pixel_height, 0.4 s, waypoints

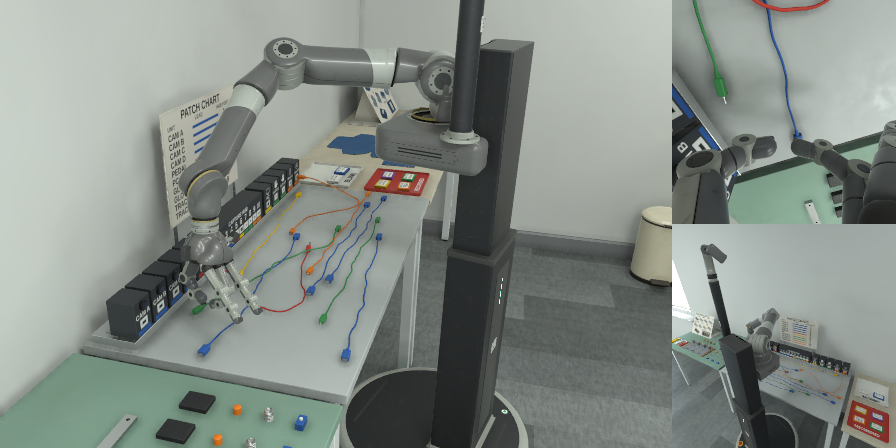R -282 736 1236, -1 99 -13, 80 -7 -60, 16, tips 0 -21 158, 30 125 157, 0 18 160, -30 125 157. Base. Camera 820, 0 40 92, 100 -1 0

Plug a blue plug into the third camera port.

R205323069500468501501t500500501i500500500m500500500r500500500 B500500500
